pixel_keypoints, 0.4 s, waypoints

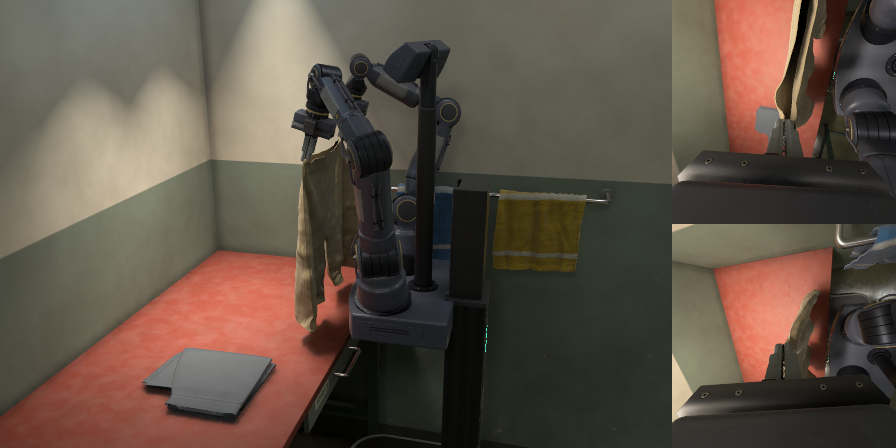R 20 -293 2127, -24 89 38, 93 33 -18, 2. L -81 -183 1802, -25 89 38, 93 33 -18, 2. Base. Camera 1768, -2 -95 -32

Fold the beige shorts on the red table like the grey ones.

R514311500503362500507364500 L480337500472400500467399499
